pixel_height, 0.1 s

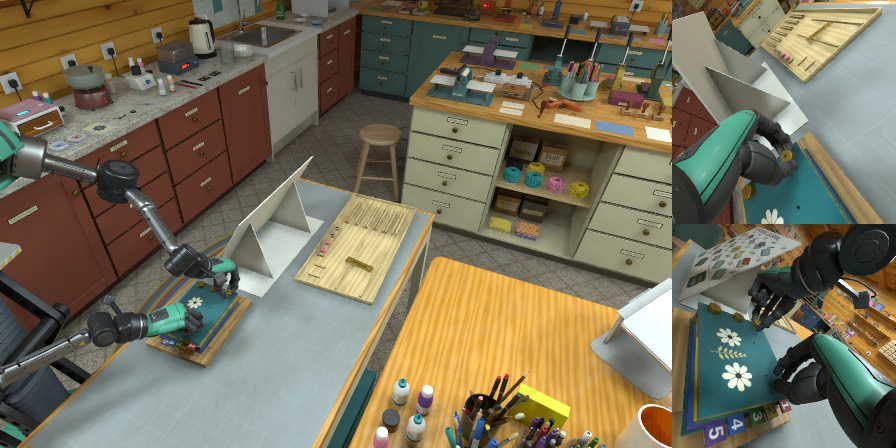R -358 895 712, 36 90 22, 75 -43 50, 2, tips 15 39 124, 23 56 126, 6 56 126, -10 40 66, -21 39 60. L -291 896 845, 1 100 1, -51 1 -86, 12, tips 16 -30 125, 23 -56 125, 6 -59 125, -10 -40 61, -21 -39 55. Base. Camera 977, 1 61 79, 100 -1 0

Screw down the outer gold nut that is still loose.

R192330073499500501515t498486503i500499500m500499500r500500500l500500500 L229290078500558501488t499488497i499504498m500506497r500500498l500500498 B500500500
